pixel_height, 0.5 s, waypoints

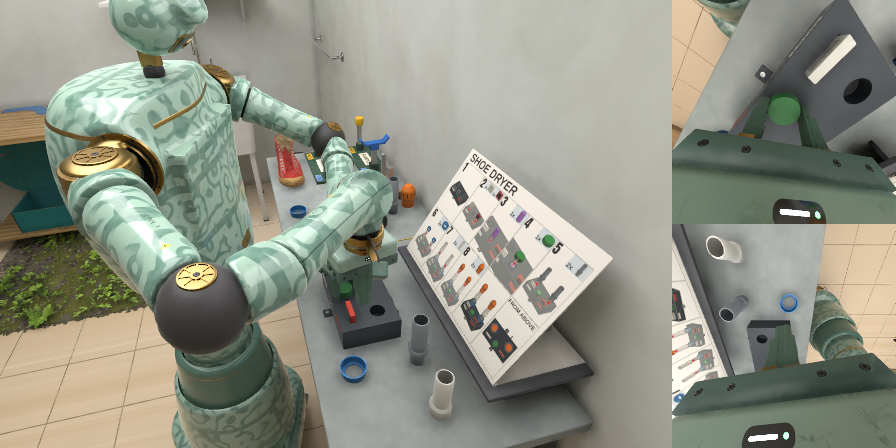R 22 522 528, -1 100 1, -90 0 -45, 0. L -14 695 733, 0 100 1, 76 -1 66, 40. Base. Camera 772, -3 57 82, 100 5 0

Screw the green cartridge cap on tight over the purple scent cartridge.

R362295250 L343287077500622501493
